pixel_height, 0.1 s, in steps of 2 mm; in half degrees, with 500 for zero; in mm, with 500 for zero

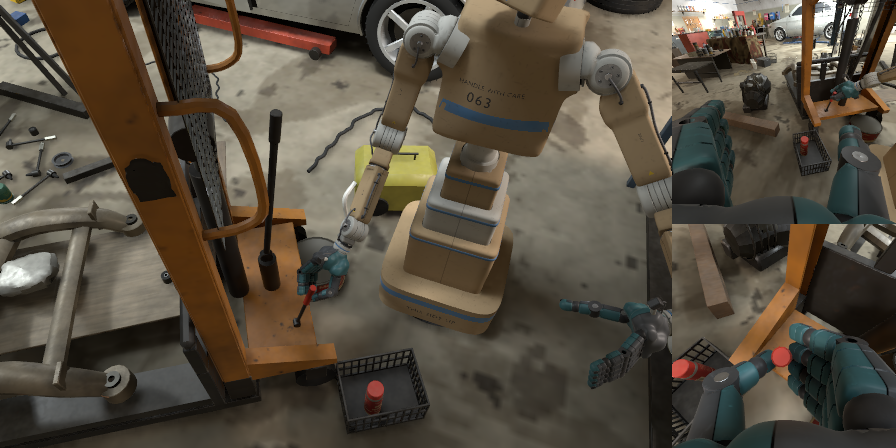R -83 1456 858, -53 69 -49, -72 -6 69, 14, tips 0 -22 179, 43 17 183, 14 18 183, -14 18 183, -43 17 183. L 599 1093 514, -95 30 -6, -4 7 100, 156, tips 0 97 180, 43 -93 183, 14 -93 183, -14 -93 183, -43 -93 183. Camera 1911, 0 78 62, 100 0 0

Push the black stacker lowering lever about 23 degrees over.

R317291225499500502486t500515494i500492497m500492497r500492497l500492497 L583337409
